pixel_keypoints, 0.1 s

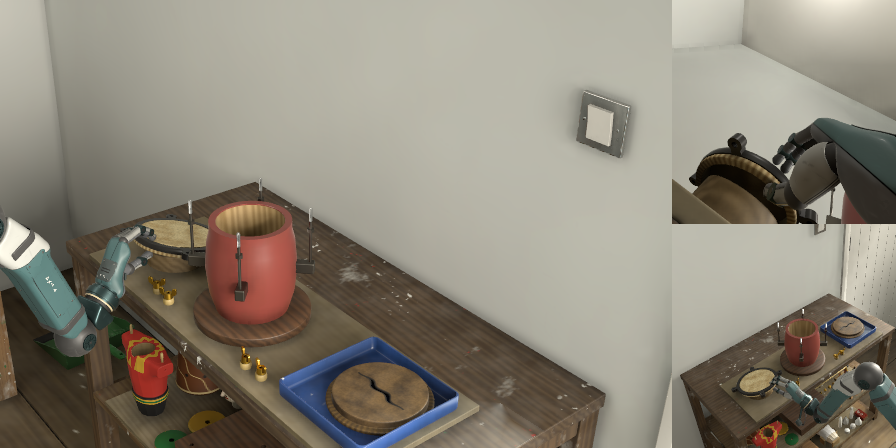R -371 38 1924, 53 -28 80, 8 -92 -38, 24, tips 15 23 124, 24 62 125, 6 61 125. Base. Camera 1029, 2 -88 -47

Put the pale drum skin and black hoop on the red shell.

R268556500311541499311514501t500501500i500495500m500495500 B500500500
